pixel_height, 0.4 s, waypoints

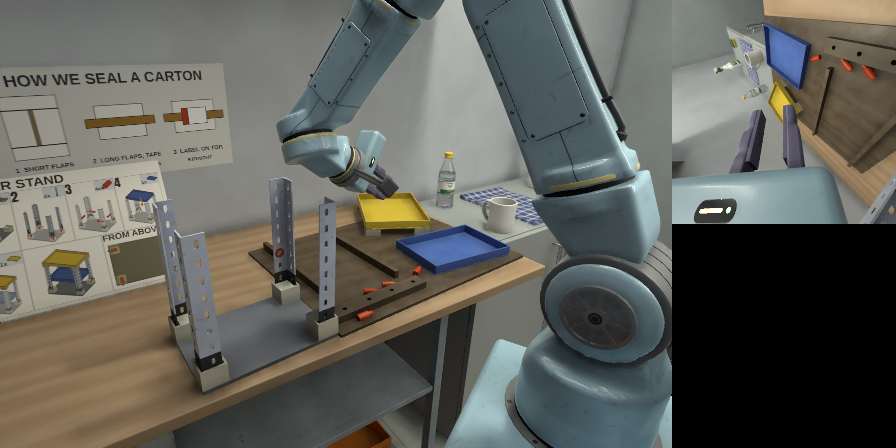R 78 232 722, 63 60 50, -39 79 -46, 22. Base. Camera 480, 0 38 93, 100 1 0

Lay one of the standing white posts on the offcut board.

R351179284534533522500 B500500500
